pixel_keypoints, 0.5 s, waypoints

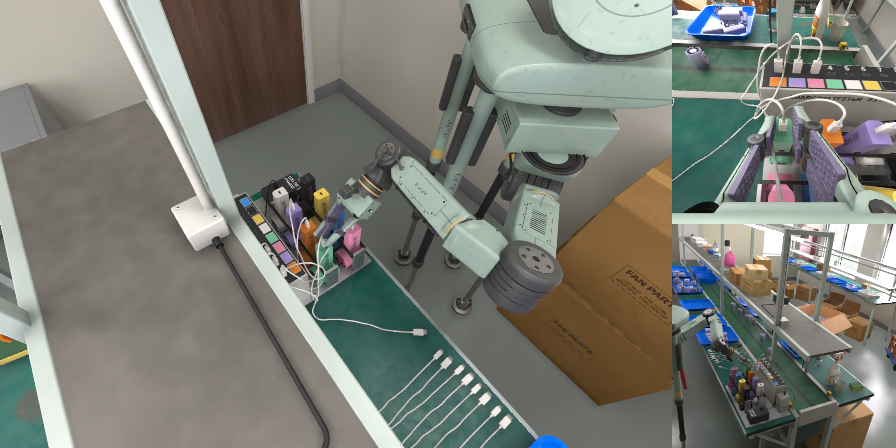R -21 28 862, -63 73 27, -60 -68 43, 21. Base. Camera 928, 0 -57 -82

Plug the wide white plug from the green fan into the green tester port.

R544433422514500439505482442 B500500500
